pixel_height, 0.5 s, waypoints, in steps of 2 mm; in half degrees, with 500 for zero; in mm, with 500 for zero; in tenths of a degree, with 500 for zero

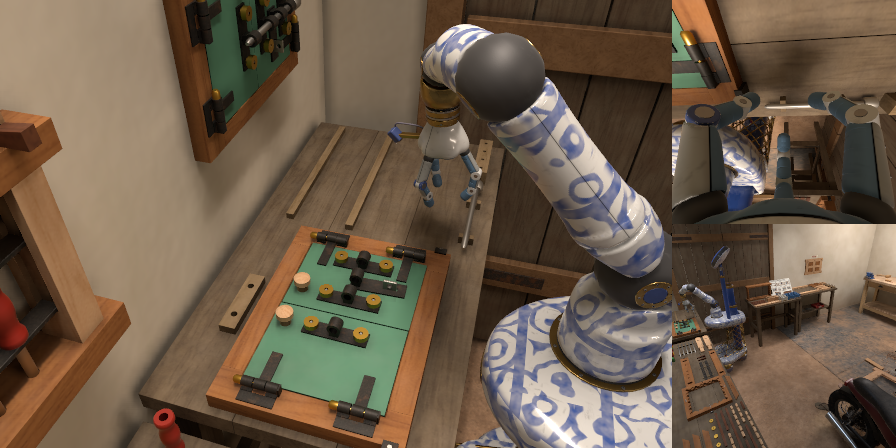R 198 646 880, 11 99 -7, 77 -4 63, 62, tips 0 -39 147, 34 20 147, -34 19 147. Base. Camera 1557, -1 64 77, 100 1 0

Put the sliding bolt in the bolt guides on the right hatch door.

R467174453512585490501t500500500i500500500m500500500 B500500500
